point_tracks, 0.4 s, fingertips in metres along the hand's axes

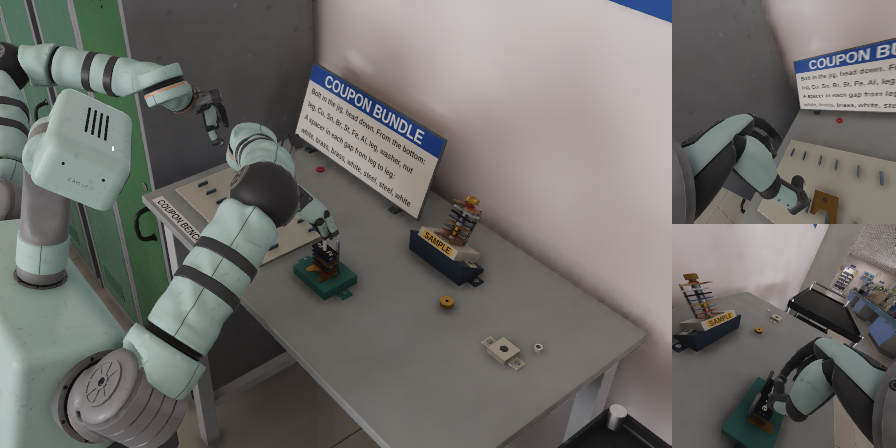R -18 17 1350, 31 60 73, 61 46 -64, 4, tips 15 27 91, 15 49 92, 5 36 56. L -219 -174 1507, 38 74 55, -4 61 -79, 35, tips 13 -6 94, 13 -72 94, 5 -37 62. Base. Camera 937, 0 -79 -61
0: (301.3, 189.4, 1.262)
1: (320.9, 229.6, 1.358)
2: (329.0, 235.8, 1.343)
3 thumb: (0.015, 0.027, 0.091)
4 index: (0.015, 0.049, 0.092)
5 middle: (0.005, 0.036, 0.056)
10: (194.6, 83.0, 1.441)
11: (221.7, 141.8, 1.485)
12: (226.0, 127.2, 1.529)
13 thumb: (0.013, -0.006, 0.094)
14 index: (0.013, -0.072, 0.094)
15 middle: (0.005, -0.037, 0.062)
base: (0.000, 0.000, 0.000)

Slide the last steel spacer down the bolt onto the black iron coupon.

0: (301.2, 197.9, 1.272)
1: (321.4, 237.7, 1.366)
2: (328.2, 243.0, 1.353)
3 thumb: (0.015, 0.031, 0.089)
4 index: (0.015, 0.046, 0.090)
5 middle: (0.005, 0.037, 0.056)
10: (194.5, 82.9, 1.441)
11: (221.5, 141.8, 1.485)
12: (225.9, 127.1, 1.529)
13 thumb: (0.014, -0.007, 0.094)
